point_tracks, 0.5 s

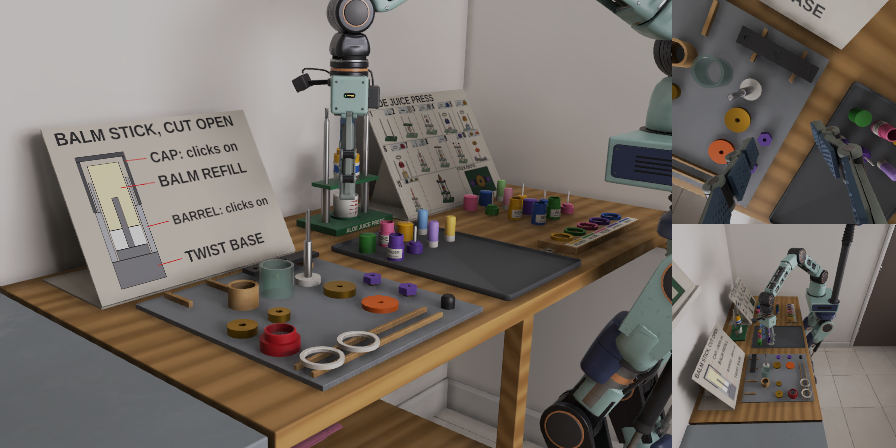R 18 -70 1301, -2 97 26, -2 -26 97, 70. Base. Camera 441, 1 -97 -26
0: (347.2, 111.2, 1.270)
1: (346.5, 187.4, 1.258)
2: (345.0, 176.5, 1.345)
base: (0.000, 0.000, 0.000)

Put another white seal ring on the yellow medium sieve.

0: (346.9, 149.6, 1.171)
1: (346.4, 232.6, 1.157)
2: (343.7, 218.2, 1.244)
